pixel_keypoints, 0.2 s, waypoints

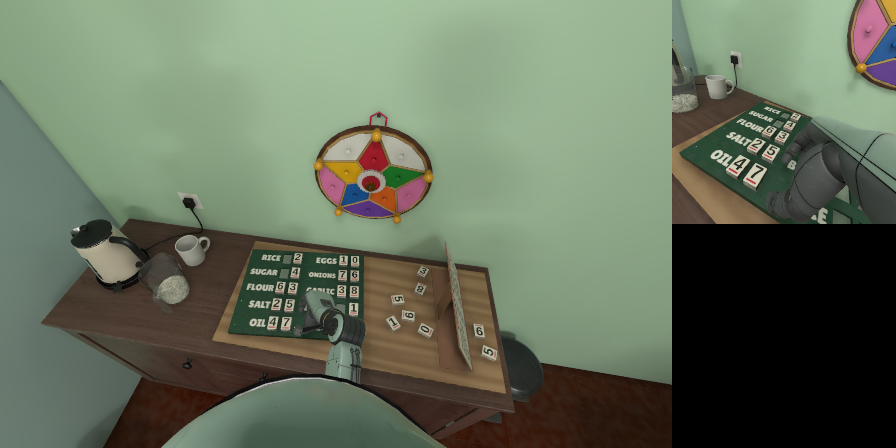R -103 287 915, -45 61 66, -6 -76 65, 30, tips 20 22 149, 20 90 150, 8 52 89, -13 48 79. Base. Head -16 49. Camera 968, 0 -66 -75

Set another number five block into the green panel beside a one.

R500615476484652481485629482t500500500i500500500m500500499r500500500 B500500500
